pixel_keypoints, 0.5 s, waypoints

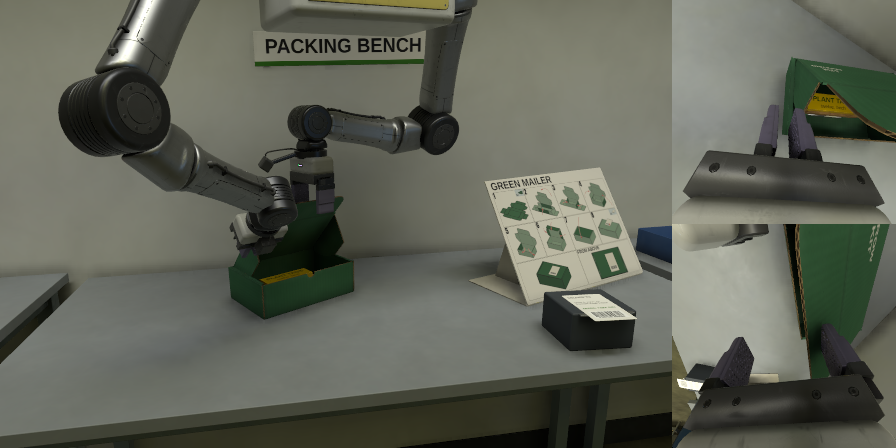R -51 -43 1041, 3 97 24, -59 -18 79, 84. L -182 47 1002, -41 50 77, 83 -16 54, 16. Base. Camera 1245, -3 -97 -24

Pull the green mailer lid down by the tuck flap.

R476390499490478503465468497 L395460594405521567389518586 B500500500
